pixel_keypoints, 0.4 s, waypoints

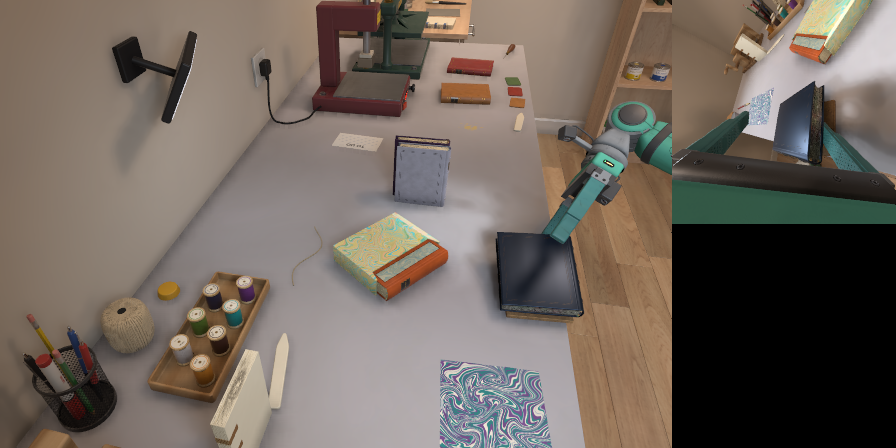R 373 35 850, -61 78 -15, 12 27 95, 128. Camera 658, -4 -78 -62

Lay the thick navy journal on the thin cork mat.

R740446527718506531695535526
